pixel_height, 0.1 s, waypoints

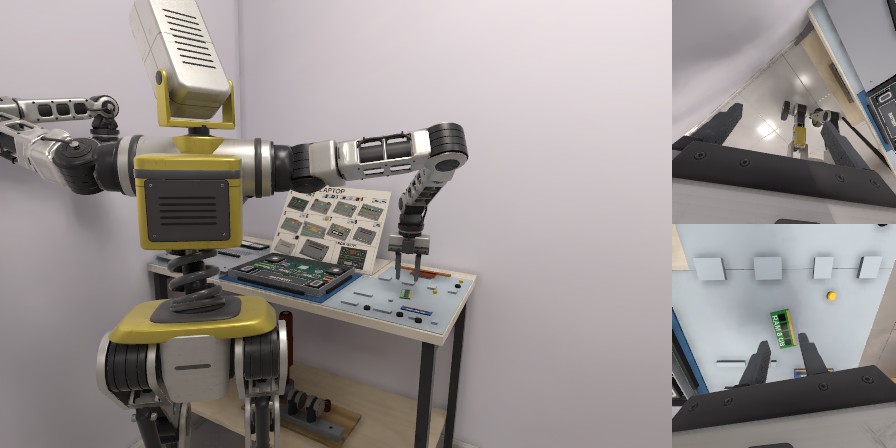R 213 369 1069, 0 100 0, 96 0 -27, 40. L -628 133 1094, 0 100 0, 98 0 19, 110. Base. Camera 427, 1 20 98, 100 -3 0

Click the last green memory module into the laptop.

R406275056500500500500 L109184293 B500500500
